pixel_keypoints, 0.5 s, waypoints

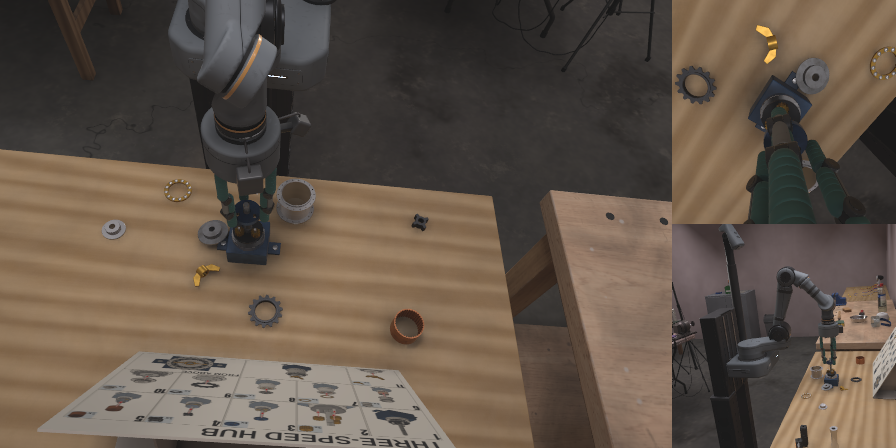R -144 -24 775, -12 51 85, -96 -29 3, 44. Base. Camera 795, 12 -51 -85

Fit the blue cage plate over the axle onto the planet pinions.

R408431549428502542395487542
